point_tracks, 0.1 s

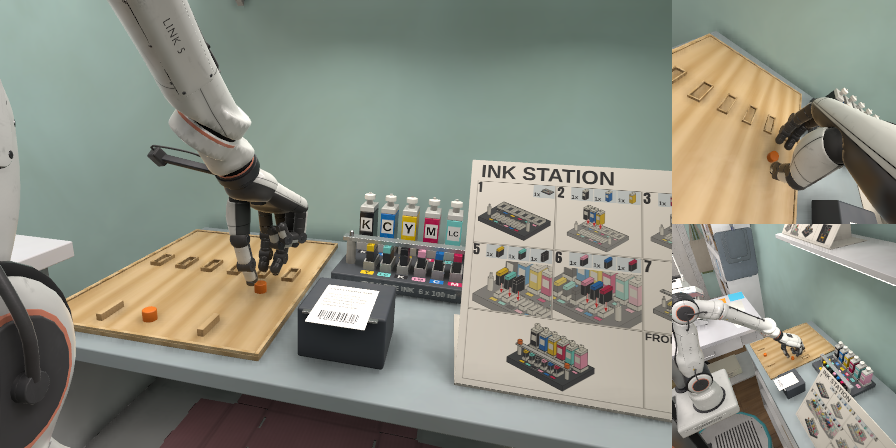R -132 77 769, -1 96 28, 40 -25 88, 35, tips 21 38 176, 34 95 178, 9 95 178, -14 57 94, -30 55 85. Base. Camera 347, 2 -96 -28
0: (257.1, 200.3, 0.736)
1: (250.8, 272.5, 0.745)
2: (268.2, 261.9, 0.793)
3: (0.021, 0.038, 0.176)
4: (0.034, 0.095, 0.178)
5: (0.009, 0.095, 0.178)
6: (-0.014, 0.057, 0.094)
7: (-0.030, 0.055, 0.085)
base: (0.000, 0.000, 0.000)

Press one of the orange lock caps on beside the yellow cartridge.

0: (257.2, 201.2, 0.736)
1: (250.8, 273.3, 0.745)
2: (268.2, 262.6, 0.794)
3: (0.021, 0.038, 0.177)
7: (-0.030, 0.056, 0.085)
